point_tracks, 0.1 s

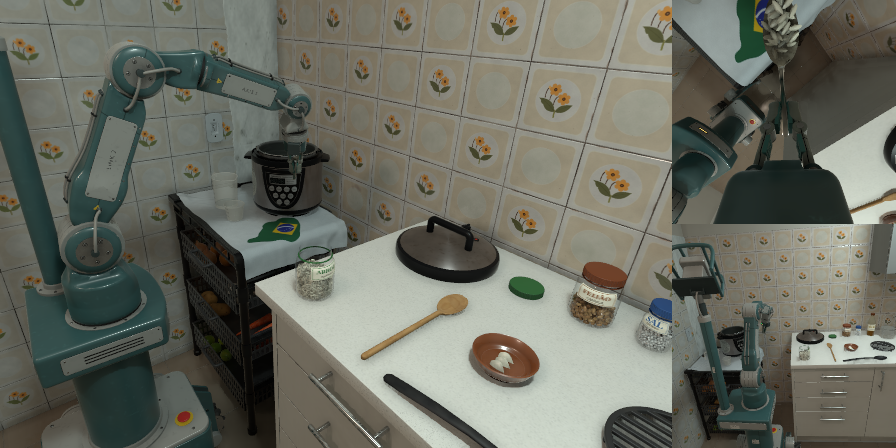R -113 -156 1164, -6 72 69, 100 6 2, 6. Base. Camera 530, 4 -90 -43
0: (293.9, 129.5, 1.081)
1: (289.7, 166.8, 1.164)
2: (299.1, 167.3, 1.164)
base: (0.000, 0.000, 0.000)

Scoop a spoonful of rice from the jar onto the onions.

0: (295.0, 125.6, 1.128)
1: (291.1, 161.6, 1.211)
2: (298.0, 161.9, 1.212)
